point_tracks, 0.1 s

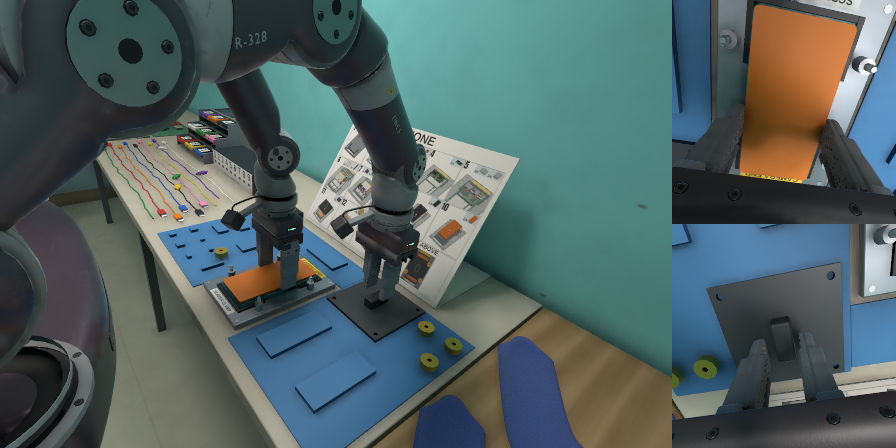R 74 107 628, -8 89 45, -62 -40 68, 30. L -110 85 667, -8 89 45, -62 -40 68, 73. Base. Camera 421, 8 -89 -46
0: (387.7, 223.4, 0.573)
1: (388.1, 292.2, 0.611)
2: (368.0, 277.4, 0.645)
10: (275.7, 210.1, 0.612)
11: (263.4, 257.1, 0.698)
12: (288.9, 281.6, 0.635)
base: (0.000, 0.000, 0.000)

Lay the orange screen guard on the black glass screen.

10: (275.7, 210.0, 0.612)
11: (261.6, 255.2, 0.703)
12: (291.2, 283.7, 0.630)
